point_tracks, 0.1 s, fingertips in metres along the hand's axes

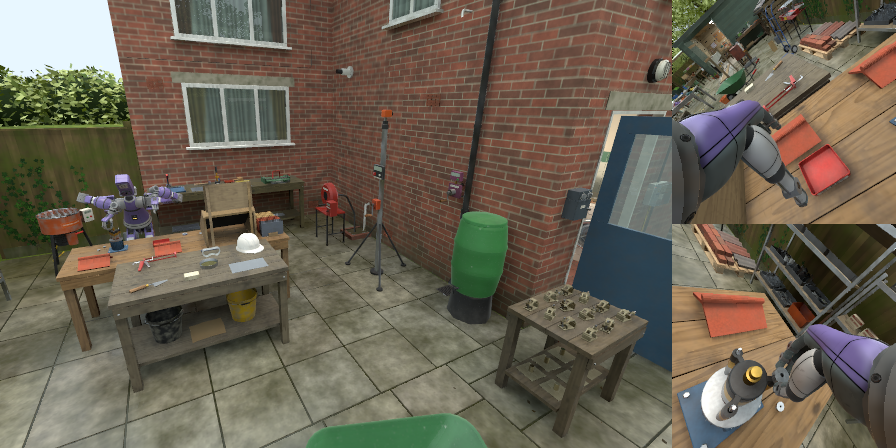R -2163 42 3120, -1 94 35, -50 29 -81, 18, tips 14 30 124, 24 63 126, 6 62 125, -10 40 60. L -1789 -126 3239, -1 94 34, -41 -31 86, 72, tips 15 12 123, 15 -106 124, 6 -44 74, -10 -40 66. Base. Camera 2097, 1 -94 -34
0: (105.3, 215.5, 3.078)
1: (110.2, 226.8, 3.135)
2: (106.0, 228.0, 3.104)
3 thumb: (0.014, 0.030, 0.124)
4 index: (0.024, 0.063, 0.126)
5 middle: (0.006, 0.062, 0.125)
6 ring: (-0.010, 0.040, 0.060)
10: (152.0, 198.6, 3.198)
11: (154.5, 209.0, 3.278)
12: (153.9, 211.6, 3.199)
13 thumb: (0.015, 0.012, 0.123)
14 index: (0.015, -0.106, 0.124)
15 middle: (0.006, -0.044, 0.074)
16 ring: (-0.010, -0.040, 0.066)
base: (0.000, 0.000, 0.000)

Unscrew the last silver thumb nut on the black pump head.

0: (105.4, 215.5, 3.079)
1: (109.1, 227.0, 3.130)
2: (107.4, 227.8, 3.109)
3 thumb: (0.017, 0.046, 0.119)
4 index: (0.023, 0.053, 0.123)
5 middle: (0.006, 0.056, 0.123)
6 ring: (-0.010, 0.041, 0.057)
10: (152.0, 198.6, 3.198)
11: (154.5, 209.1, 3.278)
12: (153.9, 211.7, 3.199)
14 index: (0.016, -0.106, 0.124)
